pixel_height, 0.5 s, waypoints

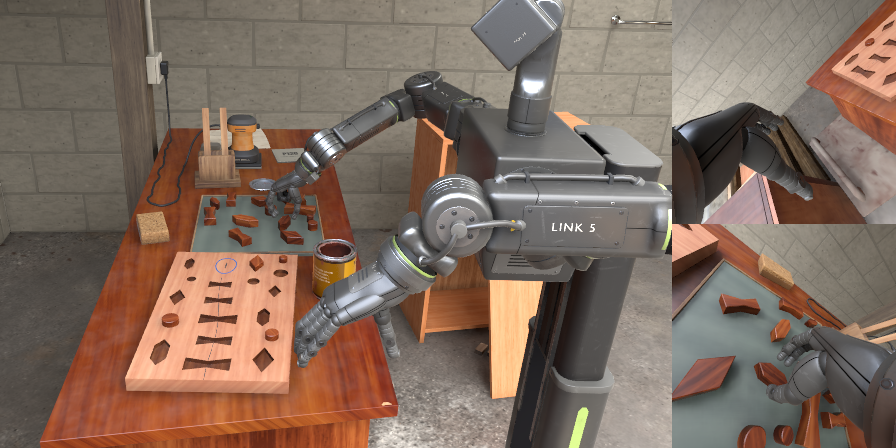R -97 678 1423, 0 100 0, -96 0 29, 35, tips 12 15 104, 20 63 105, 5 63 105, -8 34 56, -18 33 50. L 33 448 595, 0 100 0, 100 0 1, 81, tips 13 10 103, 18 -89 104, 3 -90 105, -11 -90 102, -24 -88 86. Base. Camera 720, 2 44 90, 100 -4 0

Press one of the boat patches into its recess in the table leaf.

R284218028500499501501t500500500i500500500r500500500l500500500 L348349272500500500500 B500500500
